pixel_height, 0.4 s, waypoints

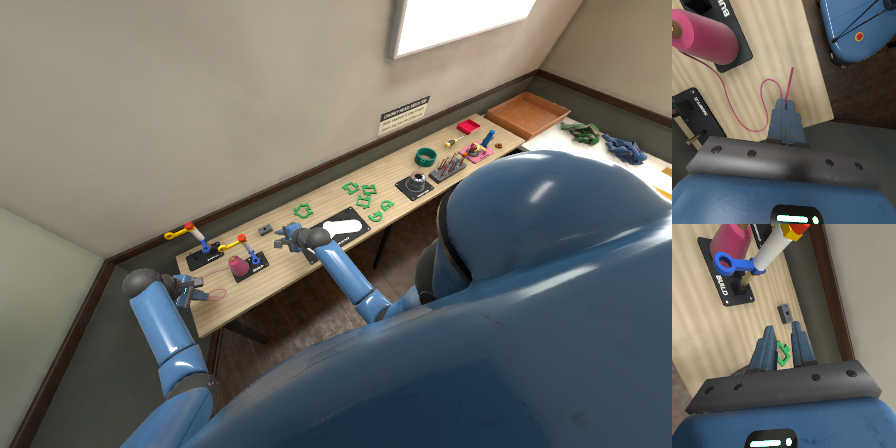R -210 728 436, -70 58 41, -24 -74 63, 23. L -463 786 226, 18 98 13, 2 12 -99, 1. Base. Camera 895, 0 83 56, 100 0 0

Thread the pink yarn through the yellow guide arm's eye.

R272238173560455463500 L197269168534554485499 B500500500
